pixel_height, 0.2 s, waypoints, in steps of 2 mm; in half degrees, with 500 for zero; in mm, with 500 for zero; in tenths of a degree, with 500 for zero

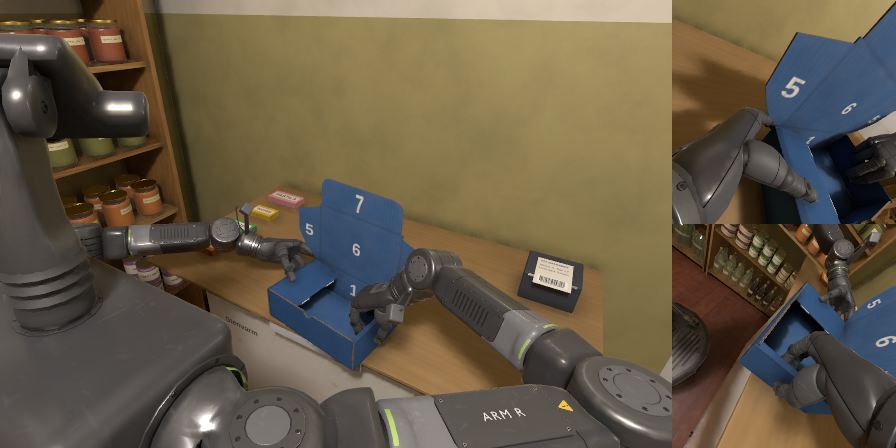R 72 565 554, 3 100 1, -83 1 56, 11, tips 14 33 124, 23 58 125, 6 59 123, -10 44 54, -22 42 51. L -58 542 732, 66 36 -66, -67 -10 -73, 96, tips 28 13 122, 23 -97 126, 6 -106 125, -9 -40 66, -21 -39 60. Base. Camera 1469, 0 49 87, 100 -1 0

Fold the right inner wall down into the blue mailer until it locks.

R370340445498501503490t502509498i500498500m500502501r499499503l500500500 L309273460502500500488t487495501i500502501m500500500r500501501l501499501 B500500500
